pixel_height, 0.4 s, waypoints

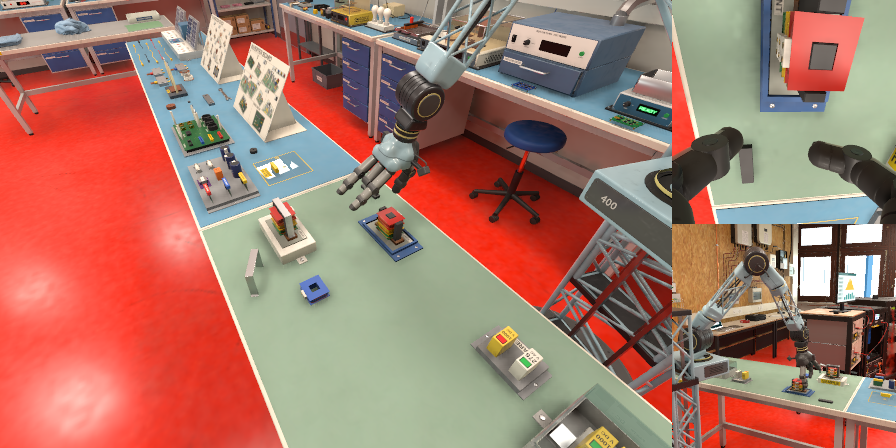R 114 557 730, -21 98 7, -84 -15 -52, 57, tips 0 -49 175, 30 122 159, 0 30 161, -30 124 157. Base. Camera 653, -2 68 73, 100 3 0

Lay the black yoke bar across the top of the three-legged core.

R376182083503500500481t500517482i500502497m500498499r500500500 B500500500
